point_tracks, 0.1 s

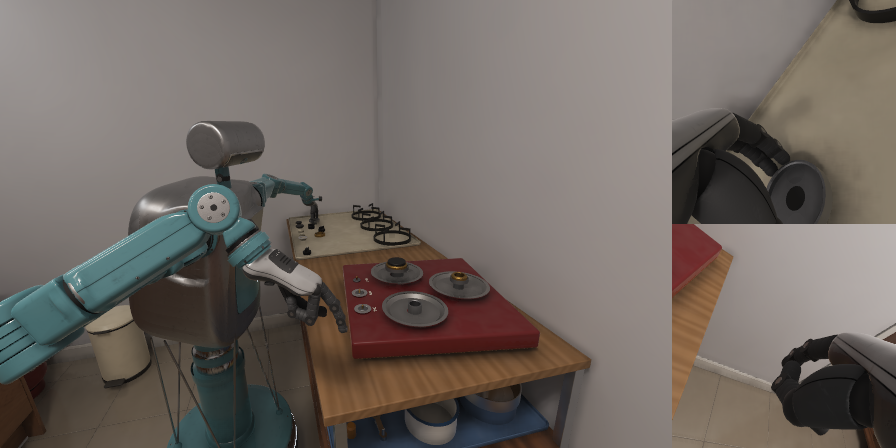R -54 165 490, 5 96 29, 97 2 -24, 0, tips 32 78 95, 29 110 121, 5 40 64. L -127 -28 1830, 6 96 29, -15 29 -94, 72, tips 15 -3 124, 21 -90 125, 4 -90 125. Base. Camera 529, -5 -96 -29
0: (293.3, 257.4, 0.455)
1: (294.5, 327.5, 0.492)
2: (306.5, 328.7, 0.487)
3: (0.032, 0.078, 0.095)
4: (0.029, 0.110, 0.121)
5: (0.005, 0.040, 0.064)
10: (311.7, 198.2, 1.795)
11: (311.6, 220.4, 1.787)
12: (314.9, 216.1, 1.873)
13: (0.015, -0.003, 0.124)
14: (0.021, -0.090, 0.125)
15: (0.004, -0.090, 0.125)
base: (0.000, 0.000, 0.000)

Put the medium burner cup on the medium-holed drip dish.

0: (293.3, 257.5, 0.455)
1: (294.4, 327.5, 0.492)
2: (306.5, 328.8, 0.487)
10: (311.7, 198.3, 1.795)
11: (311.7, 220.4, 1.788)
12: (314.9, 216.2, 1.871)
13: (0.015, -0.006, 0.124)
14: (0.021, -0.087, 0.125)
15: (0.004, -0.087, 0.125)
